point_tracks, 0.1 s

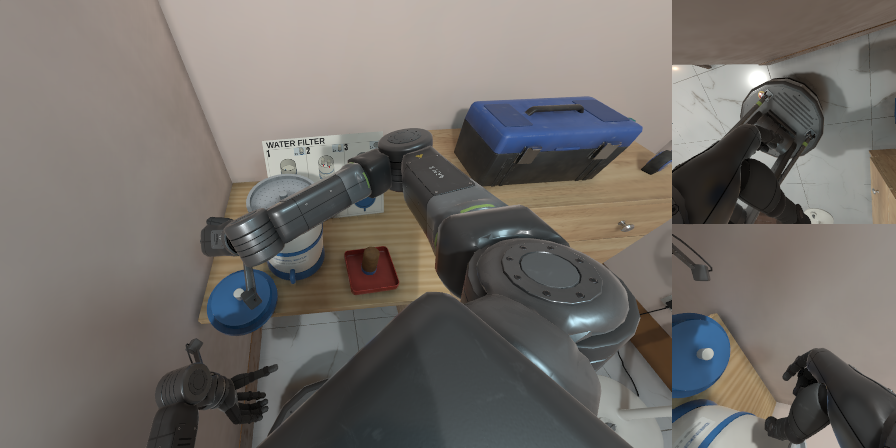R -230 44 580, -1 2 100, -100 5 -1, 36, tips 15 11 125, 15 82 125, 7 43 74, -10 40 66, -21 39 59. L -174 406 641, 80 8 59, 34 -87 -35, 96, tips 15 12 123, 21 -106 124, 4 -106 125, -13 -107 122, -28 -104 102. Base. Head -39 50. Camera 733, 0 -65 -76
0: (210.0, 245.9, 0.460)
1: (247.4, 241.7, 0.580)
2: (222.9, 242.9, 0.580)
3: (0.015, 0.011, 0.125)
4: (0.015, 0.082, 0.125)
5: (0.007, 0.043, 0.074)
6: (-0.010, 0.040, 0.066)
7: (-0.021, 0.039, 0.059)
10: (215.3, 398.7, 0.570)
11: (272.3, 367.6, 0.620)
12: (261.0, 397.2, 0.661)
13: (0.015, 0.012, 0.123)
14: (0.021, -0.106, 0.124)
15: (0.004, -0.106, 0.125)
16: (-0.013, -0.107, 0.122)
17: (-0.028, -0.104, 0.102)
base: (0.000, 0.000, 0.000)
head: (-0.688, 0.868)

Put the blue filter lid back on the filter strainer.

0: (210.3, 269.8, 0.491)
1: (242.8, 260.0, 0.613)
2: (219.2, 262.8, 0.608)
3: (0.016, 0.011, 0.124)
6: (-0.010, 0.041, 0.066)
10: (215.4, 398.7, 0.570)
11: (272.4, 367.6, 0.620)
12: (261.2, 397.1, 0.661)
